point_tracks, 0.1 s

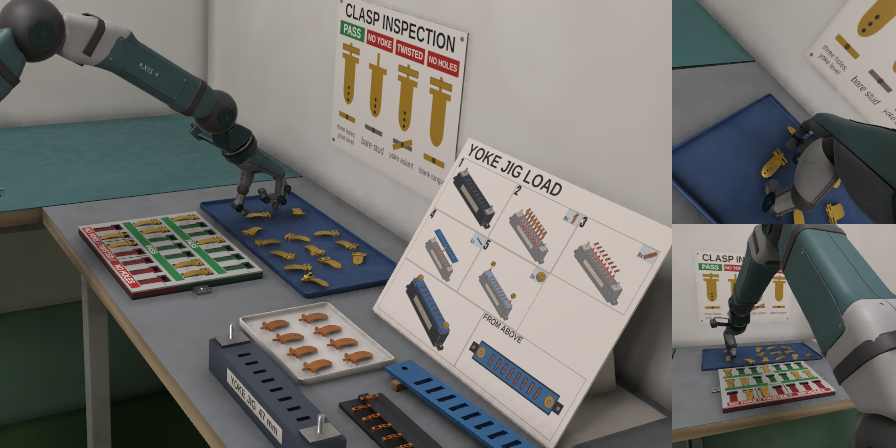R -142 -23 1894, -9 93 36, 83 -13 55, 33, tips 16 13 113, 15 80 112, 6 43 74. Base. Camera 672, 6 -93 -35
0: (263.6, 149.9, 1.851)
1: (247.0, 212.6, 1.880)
2: (271.5, 209.1, 1.909)
3: (0.016, 0.013, 0.113)
4: (0.015, 0.080, 0.112)
5: (0.006, 0.043, 0.074)
base: (0.000, 0.000, 0.000)

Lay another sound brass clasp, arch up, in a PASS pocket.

0: (263.3, 151.6, 1.850)
1: (248.7, 214.3, 1.882)
2: (271.8, 210.3, 1.909)
3: (0.015, 0.016, 0.109)
4: (0.015, 0.078, 0.109)
